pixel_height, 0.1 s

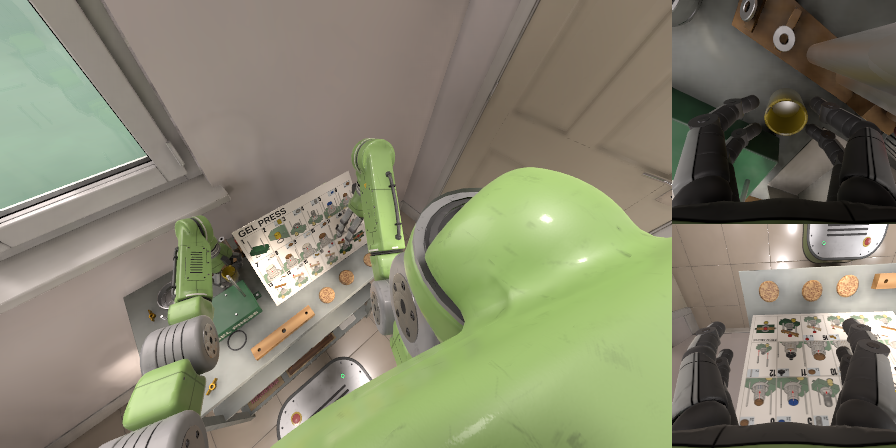R 81 587 426, 0 100 0, -79 0 -61, 126, tips 18 -74 147, 18 74 147, -18 74 147, -18 -74 147. L -373 772 357, 0 100 0, 36 0 93, 56, tips 18 36 147, 18 -36 147, -18 -36 147, -18 36 147. Base. Camera 814, 0 81 59, 100 0 0

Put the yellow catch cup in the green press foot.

R361225227500500500500 L228272041500500500499t500498500i500501500m500501500r500499500 B500500500
